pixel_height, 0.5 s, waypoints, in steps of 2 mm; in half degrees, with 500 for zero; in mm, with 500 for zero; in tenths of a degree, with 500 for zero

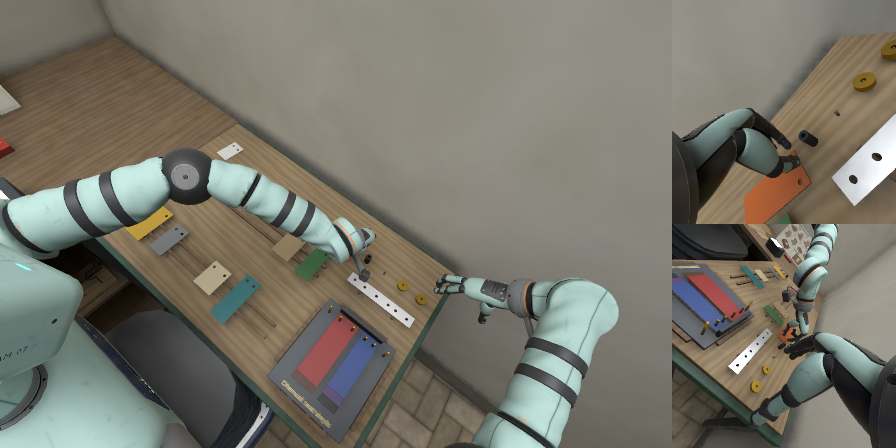R 317 574 176, 0 100 0, -79 0 61, 81, tips 13 -10 103, 18 89 104, 3 90 105. L 142 697 342, 0 100 0, -67 0 -74, 5, tips 13 -27 104, 13 -52 105, 5 -37 63. Base. Camera 1599, 10 85 51, 99 -11 0

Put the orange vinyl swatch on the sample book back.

R459303513500500500500t500500500i500500500m500500500 L356255435500500500501t500500500i500499500m500500499 B500500500
